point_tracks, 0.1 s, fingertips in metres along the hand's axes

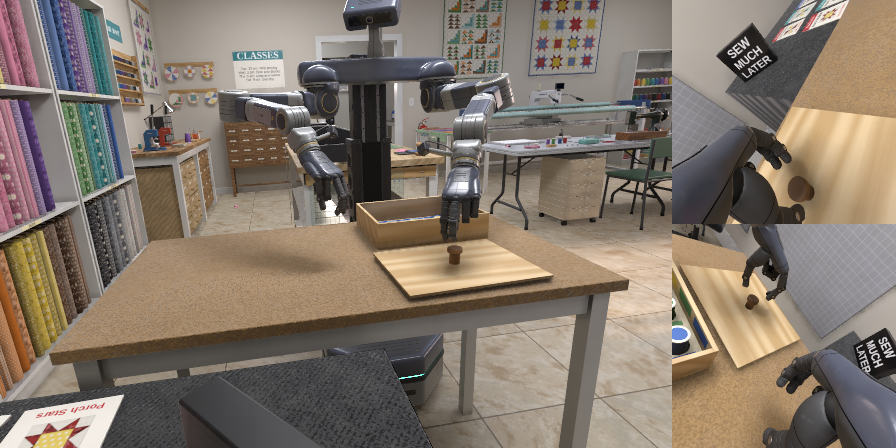R -11 -42 965, 5 96 28, 64 18 -75, 49, tips 15 15 125, 24 79 126, 6 79 126, -10 40 66, -22 39 60. L 258 13 879, 5 96 28, 42 -27 86, 49, tips 14 -15 124, 24 -79 126, 6 -79 125, -10 -40 66, -21 -39 60. Base. Camera 360, -5 -96 -28
0: (327.4, 156.4, 0.932)
1: (321.7, 203.8, 0.991)
2: (339.5, 208.1, 0.940)
3 thumb: (0.015, 0.015, 0.125)
4 index: (0.024, 0.079, 0.126)
5 middle: (0.006, 0.079, 0.126)
6 ring: (-0.010, 0.040, 0.066)
7 little: (-0.022, 0.039, 0.060)
10: (453.2, 175.3, 0.846)
11: (454.0, 224.6, 0.909)
12: (448.7, 233.6, 0.849)
13 thumb: (0.014, -0.015, 0.124)
14 index: (0.024, -0.079, 0.126)
15 middle: (0.006, -0.079, 0.125)
16 ring: (-0.010, -0.040, 0.066)
17 little: (-0.021, -0.039, 0.060)
base: (0.000, 0.000, 0.000)

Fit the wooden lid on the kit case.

0: (327.5, 156.3, 0.932)
1: (321.7, 203.8, 0.991)
2: (339.5, 208.0, 0.940)
4 index: (0.024, 0.078, 0.126)
5 middle: (0.006, 0.078, 0.125)
7 little: (-0.021, 0.038, 0.059)
10: (455.4, 179.4, 0.844)
11: (455.2, 228.6, 0.908)
12: (451.6, 238.0, 0.846)
13 thumb: (0.015, -0.015, 0.124)
14 index: (0.024, -0.078, 0.126)
17 little: (-0.021, -0.039, 0.059)
